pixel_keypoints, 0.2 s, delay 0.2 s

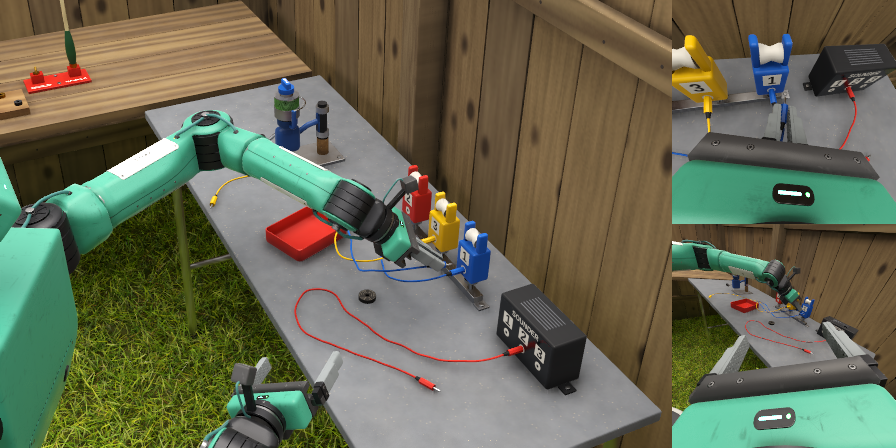R -54 203 1356, 35 -48 81, 88 -14 -46, 110. L 183 68 1721, 76 48 43, 10 56 -82, 10. Base. Camera 1153, 0 -82 -57

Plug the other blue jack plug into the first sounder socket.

R429787500424712500501703500 L570573447619616460615605455 B500500500
